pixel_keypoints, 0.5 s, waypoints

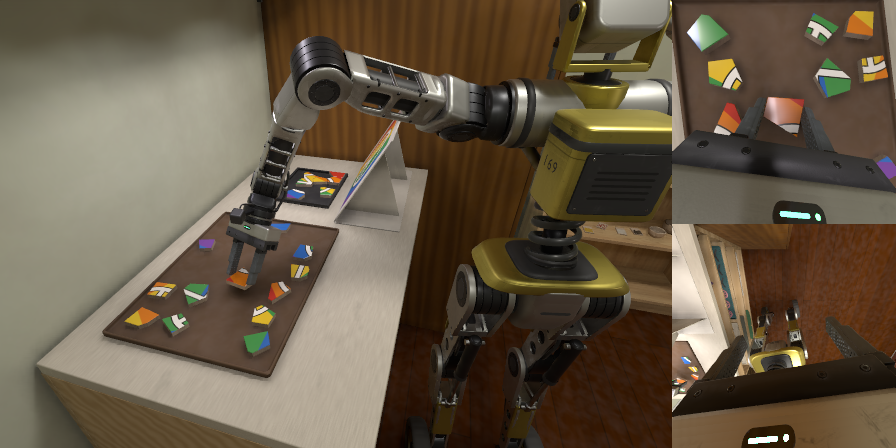R 594 -368 902, 0 84 54, 100 3 -5, 110. L -207 110 802, -29 95 9, -83 -30 47, 50. Base. Camera 1441, 0 -84 -54

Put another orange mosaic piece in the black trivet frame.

L446465585422517615428537603 B500500500
